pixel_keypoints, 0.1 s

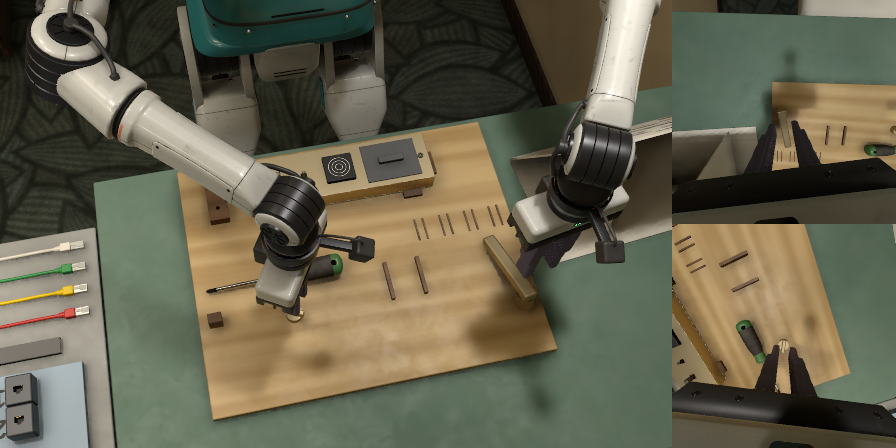R -57 103 1092, -3 45 89, -32 84 -44, 18. L 271 50 1060, -2 47 88, -93 32 -19, 29. Base. Camera 1904, 3 -45 -89

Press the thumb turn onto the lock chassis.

R456556500 L730495496691569496722549497
